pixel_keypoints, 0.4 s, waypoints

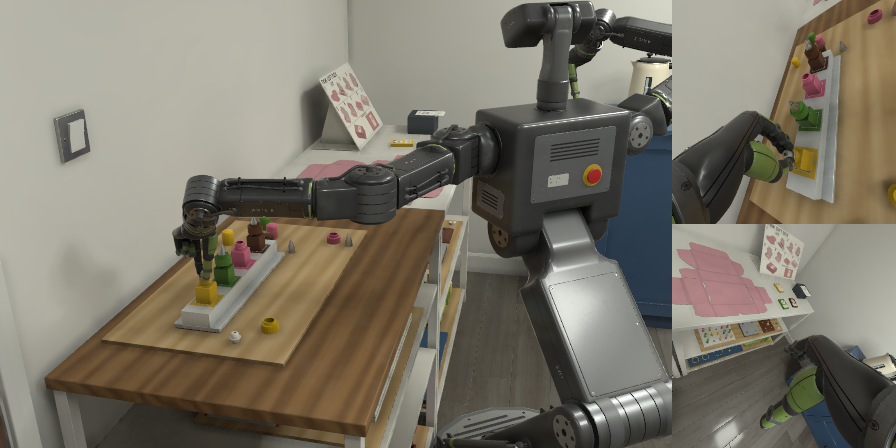R 624 -353 1930, 3 93 37, -34 -33 88, 96, tips 15 -12 123, 21 106 124, 4 106 125, -13 107 122, -28 104 102. L -261 93 1403, -2 92 39, 36 37 -85, 9, tips 15 -34 124, 23 -56 125, 7 -60 126, -10 -42 58, -22 -41 53. Base. Camera 707, -3 -93 -36

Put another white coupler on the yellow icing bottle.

R728241500738313500712302500 L366484500371572498368561501t500502500i500497500m500498500r500500499l501501500 B500500500
